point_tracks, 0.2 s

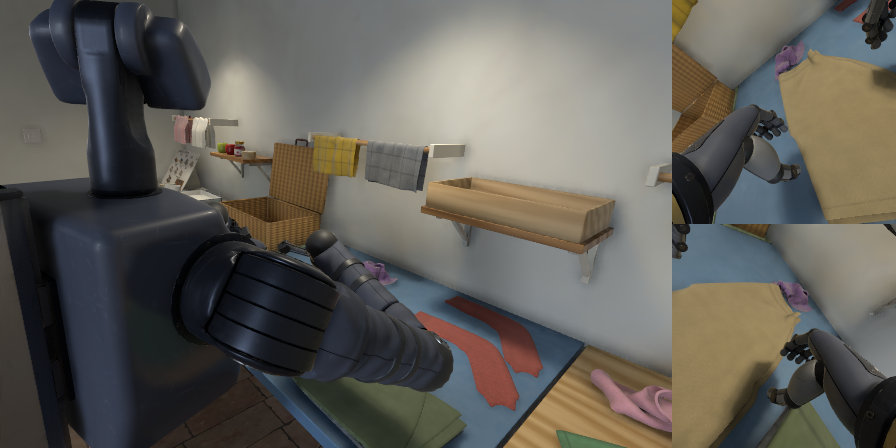R -14 200 953, -3 95 32, 34 -29 89, 56, tips 15 12 124, 21 82 125, 4 82 125, -12 83 121, -27 84 109. L -231 145 1051, -2 95 31, -64 23 -73, 56, tips 15 -11 125, 21 -82 125, 4 -83 125, -12 -83 122, -27 -85 109. Base. Camera 556, 5 -96 -27
0: (330.8, 257.9, 0.914)
1: (324.0, 307.8, 0.919)
2: (334.5, 293.7, 0.986)
3: (0.015, 0.012, 0.124)
4: (0.021, 0.082, 0.125)
5: (0.004, 0.082, 0.125)
6: (-0.012, 0.083, 0.121)
7: (-0.027, 0.084, 0.109)
10: (251.7, 234.2, 1.013)
11: (243.1, 278.3, 1.023)
12: (264.5, 269.4, 1.079)
13: (0.015, -0.011, 0.125)
14: (0.021, -0.082, 0.125)
15: (0.004, -0.083, 0.125)
16: (-0.012, -0.083, 0.122)
17: (-0.027, -0.085, 0.109)
base: (0.000, 0.000, 0.000)

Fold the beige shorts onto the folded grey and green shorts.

0: (324.6, 256.3, 0.923)
1: (318.3, 305.9, 0.927)
2: (328.2, 291.8, 0.996)
3: (0.015, 0.011, 0.124)
5: (0.004, 0.082, 0.126)
10: (245.0, 233.7, 1.015)
11: (236.7, 277.9, 1.024)
12: (257.8, 268.8, 1.081)
15: (0.004, -0.083, 0.126)
17: (-0.028, -0.085, 0.109)
base: (0.000, 0.000, -0.027)
